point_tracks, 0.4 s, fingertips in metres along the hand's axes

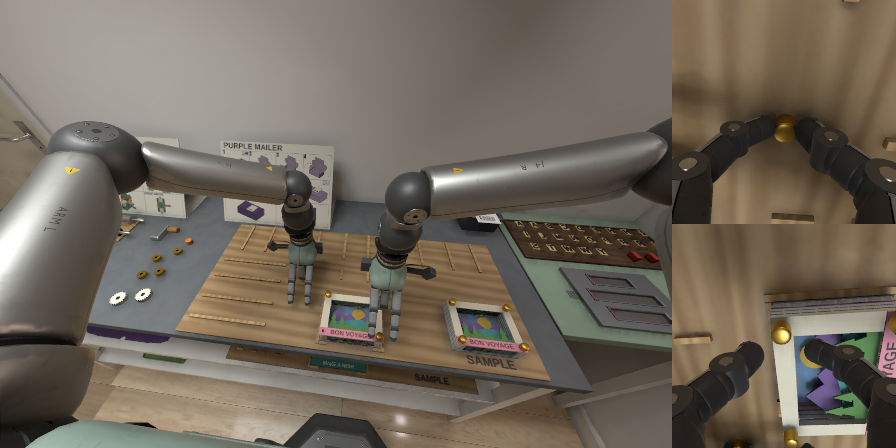R 111 173 557, 0 71 70, -12 70 -70, 26, tips 0 -22 145, 23 102 129, 0 21 146, -23 101 130. L -89 147 684, 0 74 68, 11 -67 73, 11, tips 0 16 145, 23 -101 130, 0 -13 147, -23 -100 131. Base. Camera 603, 0 -73 -69
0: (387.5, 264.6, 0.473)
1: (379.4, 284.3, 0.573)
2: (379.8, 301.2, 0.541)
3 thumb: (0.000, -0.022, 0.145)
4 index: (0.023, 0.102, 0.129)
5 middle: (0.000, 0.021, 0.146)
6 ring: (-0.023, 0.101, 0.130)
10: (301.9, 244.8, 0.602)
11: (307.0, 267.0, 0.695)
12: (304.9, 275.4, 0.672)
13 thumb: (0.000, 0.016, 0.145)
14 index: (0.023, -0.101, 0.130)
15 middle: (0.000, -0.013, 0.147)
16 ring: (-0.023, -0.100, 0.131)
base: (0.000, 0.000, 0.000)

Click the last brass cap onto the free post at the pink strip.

0: (391.0, 262.6, 0.465)
1: (382.1, 280.9, 0.570)
2: (382.8, 302.3, 0.529)
3 thumb: (0.000, -0.030, 0.145)
4 index: (0.023, 0.103, 0.129)
5 middle: (0.000, 0.028, 0.146)
6 ring: (-0.023, 0.103, 0.128)
10: (301.6, 241.9, 0.591)
11: (306.5, 266.3, 0.679)
12: (305.1, 271.8, 0.665)
13 thumb: (0.000, 0.007, 0.142)
14 index: (0.023, -0.089, 0.139)
15 middle: (0.000, 0.000, 0.142)
16 ring: (-0.023, -0.089, 0.139)
